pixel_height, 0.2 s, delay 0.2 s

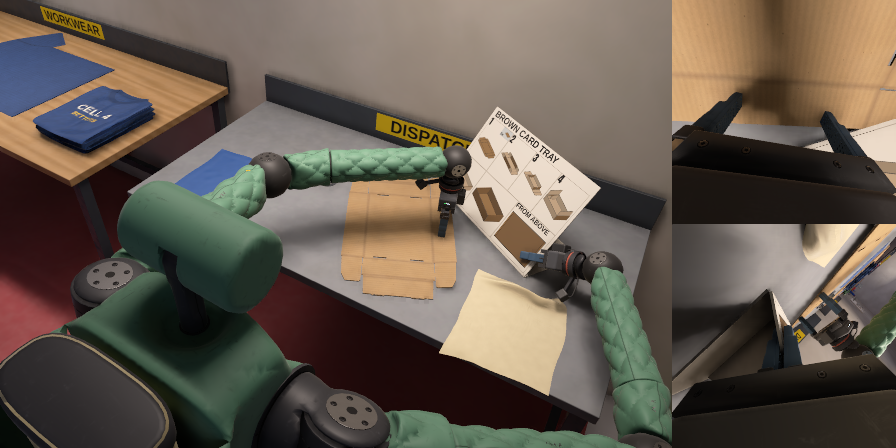R 531 1009 1045, -59 44 67, -79 -50 -36, 3. L 339 1031 1216, 1 100 2, 26 -2 97, 110. Base. Camera 1054, 1 65 76, 100 -2 0

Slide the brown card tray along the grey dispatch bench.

R526255044501500499497 L443220019498500501500 B500500500
